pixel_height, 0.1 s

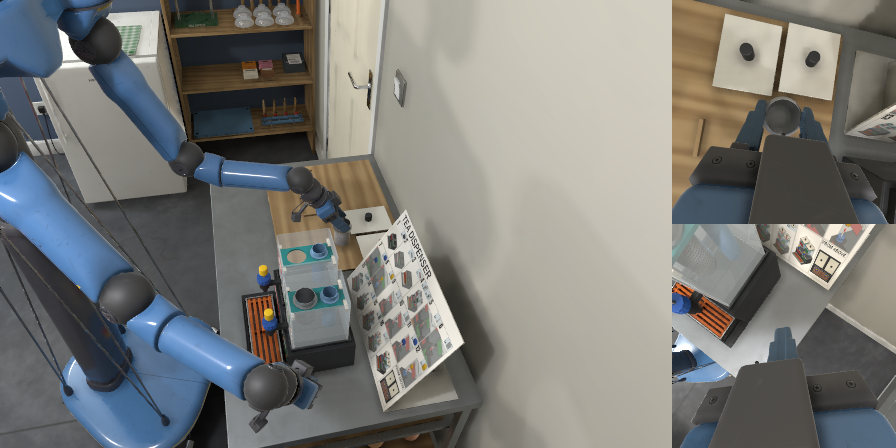R -26 994 538, 31 82 48, 84 0 -54, 0. L 51 1093 1131, 56 82 12, 21 0 -98, 47. Base. Camera 1194, 2 70 72, 100 -3 0

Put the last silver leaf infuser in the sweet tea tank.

R309383200500500500501 L341220107500500500495 B500500500
